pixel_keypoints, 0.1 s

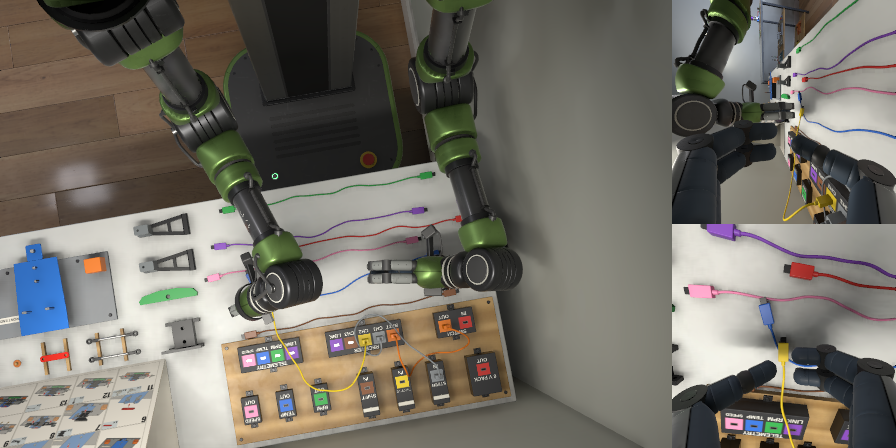R -135 141 1357, 0 7 100, 91 -40 3, 14, tips 0 -16 127, 12 16 129, -12 16 129. L 60 91 1283, -97 3 24, 25 12 96, 13, tips 0 16 130, 12 -15 131, -12 -14 130. Base. Camera 1401, 0 -8 -100

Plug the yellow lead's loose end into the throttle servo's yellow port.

R423611500421614500440603500t500496502i500502501m500503501 L597571500533573502530572498t500501500i500500500m500500500 B500500500
